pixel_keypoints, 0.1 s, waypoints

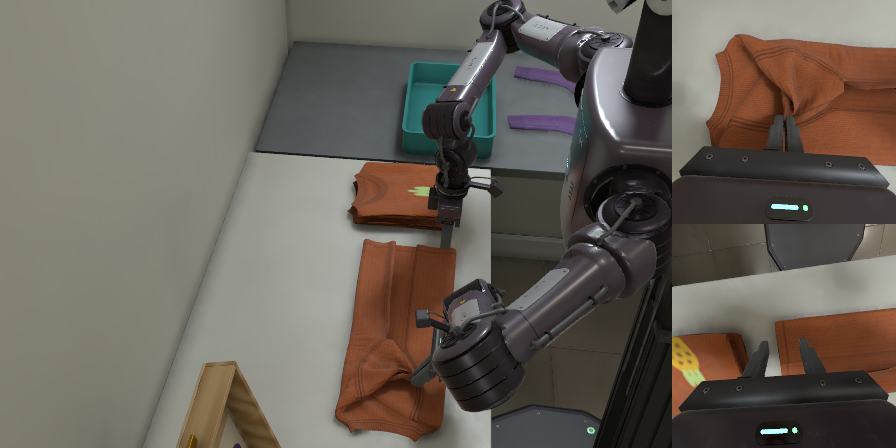R 232 24 1760, 0 75 66, -17 65 -74, 43. L 150 279 1522, -48 60 64, 17 -66 74, 3. Base. Camera 1245, -1 -75 -66

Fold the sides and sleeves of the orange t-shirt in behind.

R614449500610501500608530500 L619678499583719501582738498 B500500500
